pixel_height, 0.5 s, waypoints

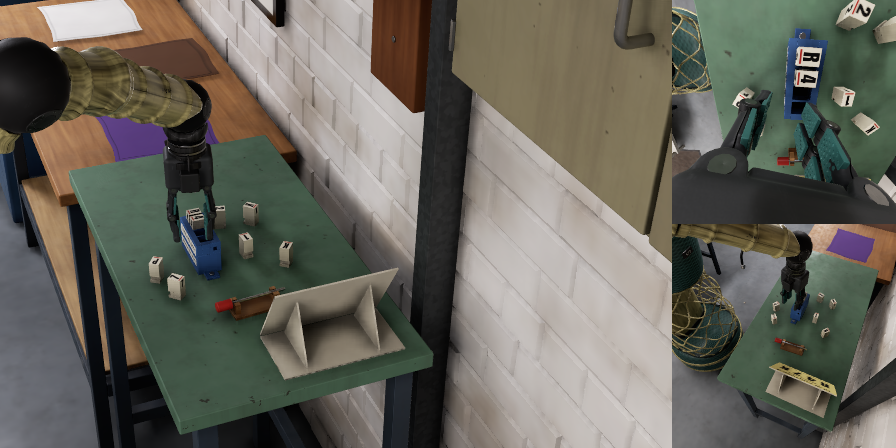R -231 1068 1636, 1 100 -1, 99 0 17, 42. Camera 1166, 1 54 84, 100 -2 0

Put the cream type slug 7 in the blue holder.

R179253078501561500500
